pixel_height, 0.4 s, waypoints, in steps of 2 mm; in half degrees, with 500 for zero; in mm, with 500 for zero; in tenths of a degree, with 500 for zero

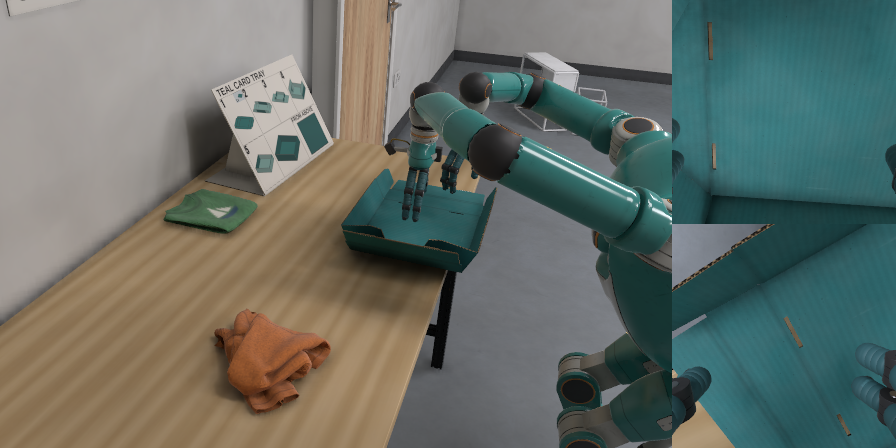R 337 655 1428, 0 100 0, -70 0 -71, 92, tips 0 -56 146, 12 53 147, -12 52 146. L 205 637 1271, 0 100 0, 31 0 95, 126, tips 0 75 146, 12 -74 146, -12 -74 147. Base. Camera 1548, 2 48 87, 100 -3 0

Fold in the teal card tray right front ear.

R473178446500517499489t500506500i500493500m500494500 L415212438500500500500t500500500i500500500m500500500 B500500500
